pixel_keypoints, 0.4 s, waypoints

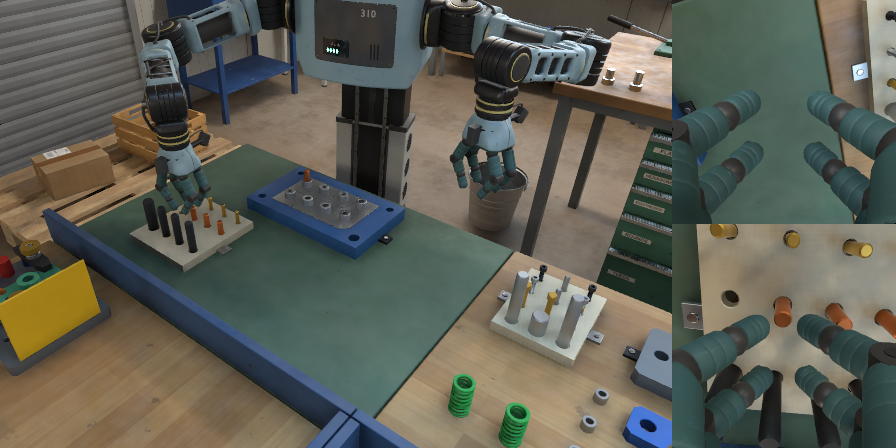R -312 -45 1143, 0 82 58, 86 29 -41, 15, tips 19 -16 131, 19 16 131, -19 15 131, -19 -15 131. L 258 -73 985, -1 82 58, 59 47 -66, 27, tips 18 21 131, 19 -22 131, -19 -21 131, -19 21 131. Base. Camera 1570, 1 -82 -57

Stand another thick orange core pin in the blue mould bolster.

R341404510345477508355483511t500500500i500500500m500499500r500501500 L654346501654447498631429502t500500500i500500500m500501500r500500500 B500500500
